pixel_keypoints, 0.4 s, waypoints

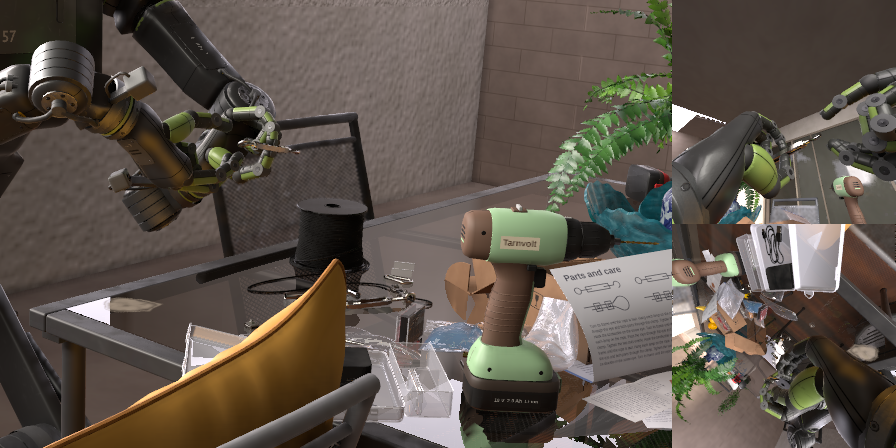R -131 -96 1336, 68 -22 70, 17 97 14, 24, tips 15 27 125, 24 66 126, 6 66 125, -10 40 66, -21 39 59. L -70 -96 1402, 83 19 -53, -23 97 -1, 0, tips 18 -36 106, 20 -52 108, 6 -45 62, -10 -43 56, -22 -41 51. Camera 481, 7 -97 -24

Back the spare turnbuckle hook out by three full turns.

R321386481373357504400396488t500500500i500500500m500501500r500500500l500499500 L370363500441398500446369500t503489494i501511493m500500500r500500500l501500500
